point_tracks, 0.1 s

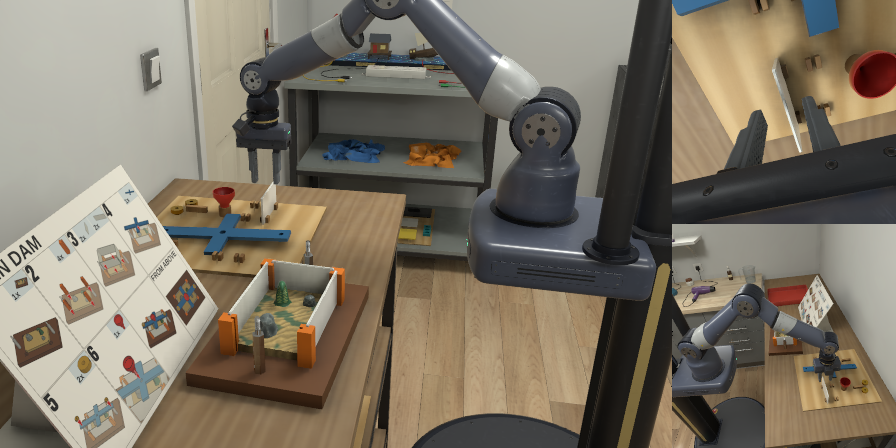R -156 -103 1518, 0 91 42, -98 -7 16, 38. Base. Camera 1492, 1 -91 -42
0: (262.3, 123.7, 1.468)
1: (277.4, 177.1, 1.513)
2: (252.0, 175.5, 1.522)
base: (0.000, 0.000, 0.000)

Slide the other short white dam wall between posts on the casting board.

0: (263.2, 132.4, 1.476)
1: (273.6, 185.0, 1.523)
2: (256.5, 183.7, 1.529)
